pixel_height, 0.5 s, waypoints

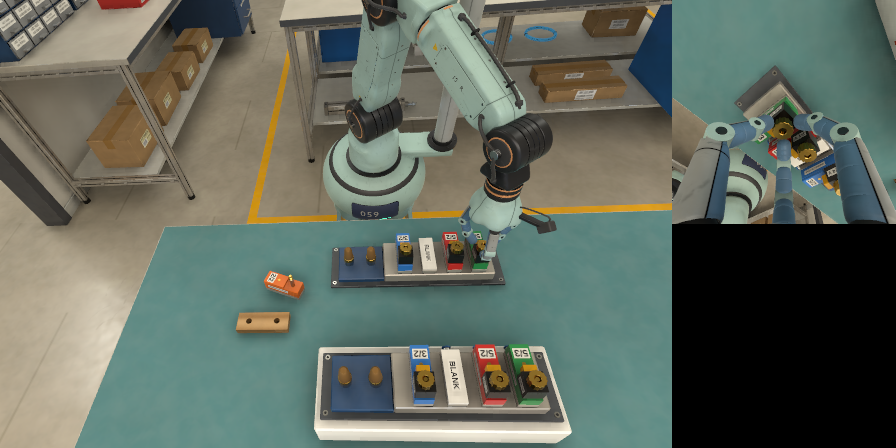R 245 646 481, 0 100 0, -95 0 -33, 28, tips 0 -22 146, 19 10 147, -19 11 147. Base. Camera 758, -6 76 65, 100 8 0

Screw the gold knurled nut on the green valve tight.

R483243112500365500501t500501500i500500500m500500500
